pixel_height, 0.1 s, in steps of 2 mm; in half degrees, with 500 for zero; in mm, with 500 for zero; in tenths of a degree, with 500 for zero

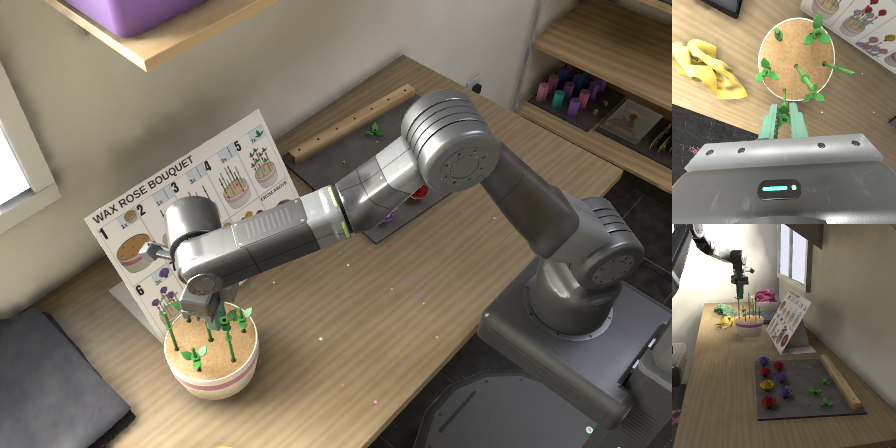R -199 937 608, 0 100 0, 21 0 98, 15. Base. Camera 1988, 0 76 65, 100 0 0

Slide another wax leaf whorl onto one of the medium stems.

R216320520500500500498 B500500500
